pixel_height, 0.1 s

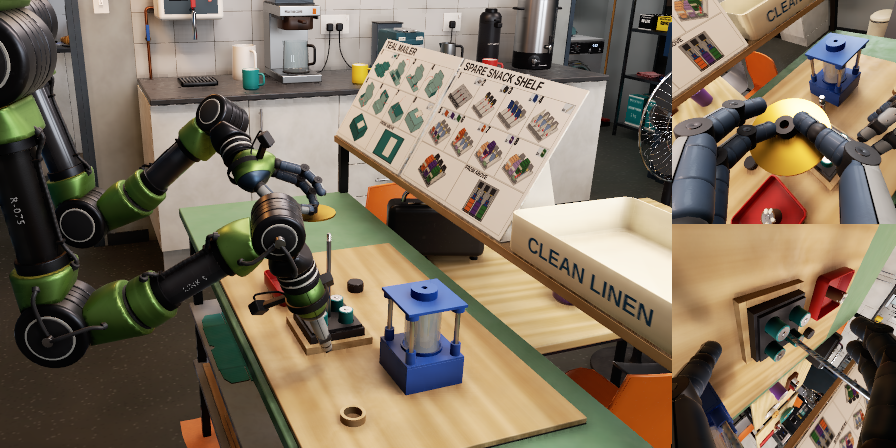R -38 540 1035, 3 65 76, -43 -67 60, 118, tips 0 -68 145, 12 67 147, -12 66 147. L -42 402 1172, 87 44 -24, -40 34 -85, 19, tips 0 17 146, 12 -24 147, -12 -13 145. Base. Camera 644, 0 35 94, 100 -1 0

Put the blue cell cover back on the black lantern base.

R308309105524528520501t500500500i500500500m500500500 L322208246500508499485t500495498i500500500m500509496
